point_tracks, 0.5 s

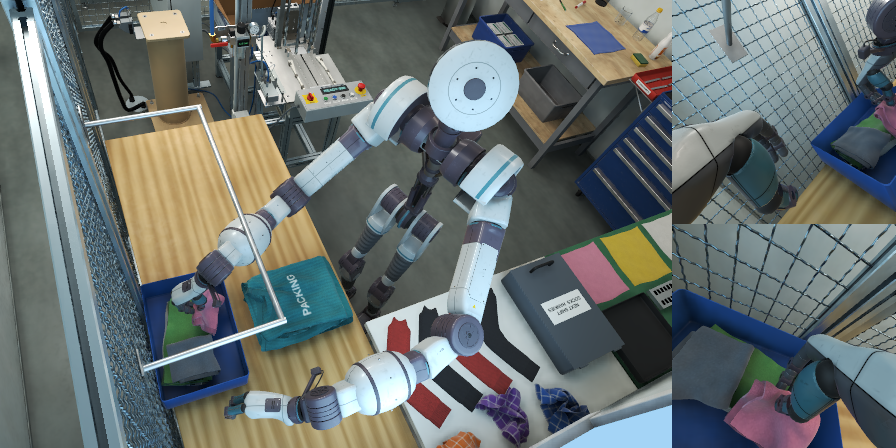R -465 276 1581, 1 53 85, -99 10 -5, 5, tips 20 43 154, 30 69 155, 6 68 156. L -244 510 1311, -51 47 72, 86 27 44, 51, tips 21 -23 153, 30 -94 154, 6 -93 154. Base. Camera 1669, 19 -54 -82
0: (183.7, 291.8, 1.479)
1: (197.6, 306.2, 1.581)
2: (189.9, 307.0, 1.580)
3: (0.020, 0.043, 0.154)
4: (0.030, 0.069, 0.155)
5: (0.006, 0.068, 0.156)
10: (263.5, 400.6, 1.225)
11: (257.7, 410.9, 1.326)
12: (233.4, 408.2, 1.295)
13: (0.021, -0.023, 0.153)
14: (0.030, -0.094, 0.154)
15: (0.006, -0.093, 0.154)
base: (0.000, 0.000, 0.000)

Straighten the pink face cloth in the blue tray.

0: (177.4, 295.3, 1.490)
1: (189.9, 309.2, 1.593)
2: (183.8, 310.1, 1.591)
3: (0.024, 0.068, 0.145)
4: (0.029, 0.055, 0.149)
5: (0.006, 0.059, 0.151)
10: (263.6, 400.6, 1.225)
11: (257.8, 410.9, 1.326)
12: (233.4, 408.2, 1.295)
13: (0.021, -0.022, 0.153)
